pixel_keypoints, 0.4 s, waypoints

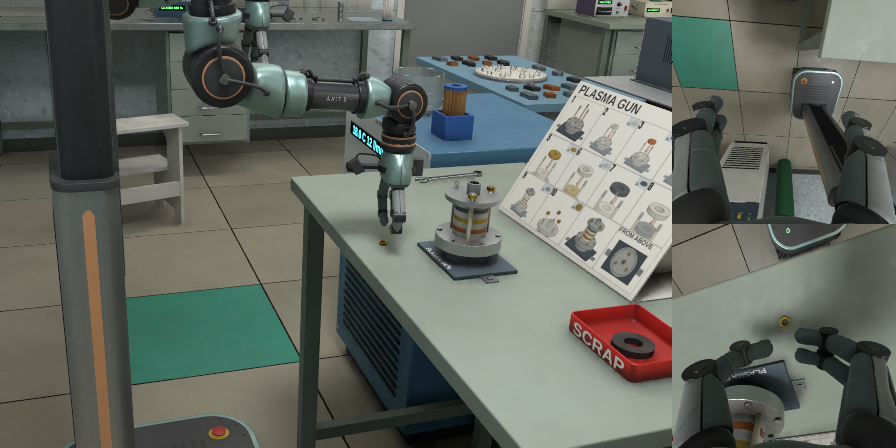R 100 8 1396, -4 93 37, -10 -37 92, 21, tips 0 -20 129, 12 18 131, -12 18 131. L -176 -344 1725, -5 93 37, 33 36 -87, 126, tips 0 75 145, 12 -74 147, -12 -74 147. Base. Camera 554, 4 -93 -37

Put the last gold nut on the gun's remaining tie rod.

R552425505549527503546512507t500499501i500501500m500500500 L421185500429277500413259500 B500500500
